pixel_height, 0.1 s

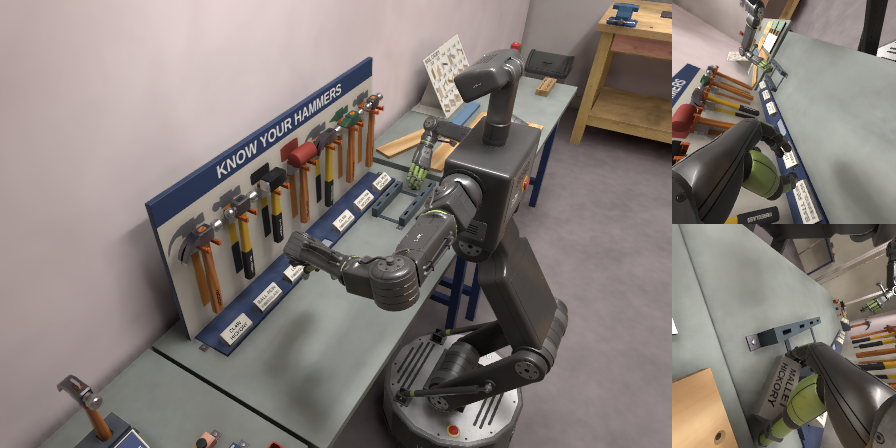R 300 1165 1749, -39 92 4, -8 1 -100, 96, tips 15 -15 122, 21 108 123, 4 107 124, -13 108 120, -28 102 103. L -89 986 1030, -29 94 18, -54 0 -84, 29, tips 15 -25 124, 24 -69 125, 6 -69 125, -9 -40 66, -21 -39 59. Base. Camera 1186, -1 62 78, 100 2 0

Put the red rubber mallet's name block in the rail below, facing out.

R414178021500500500490t500513502i500487502m500489501r500490501l500496502 L310270200500500500499t500501500m500500500r500500500l500500500 B500500500
